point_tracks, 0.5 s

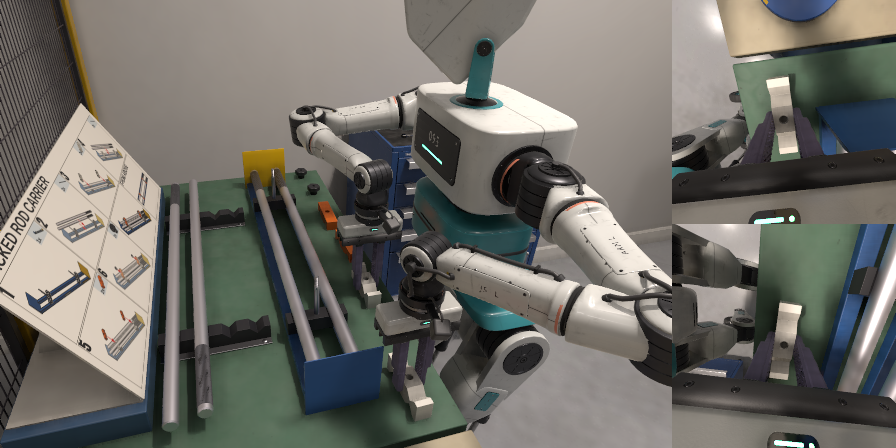R 67 129 1039, -2 86 52, -96 12 -24, 30. L 126 269 804, -2 86 51, -95 14 -26, 30. Base. Camera 670, 2 -86 -51
0: (368.0, 235.4, 0.977)
1: (375.2, 278.9, 1.045)
2: (354.3, 282.2, 1.033)
10: (415.4, 326.4, 0.742)
11: (394.7, 381.1, 0.798)
12: (420.8, 374.7, 0.811)
base: (0.000, 0.000, 0.000)

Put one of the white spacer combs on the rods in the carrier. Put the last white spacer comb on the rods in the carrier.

0: (360.2, 219.5, 0.986)
1: (361.8, 264.8, 1.049)
2: (353.2, 265.5, 1.046)
10: (415.3, 311.6, 0.729)
11: (397.0, 367.7, 0.785)
12: (418.1, 362.3, 0.797)
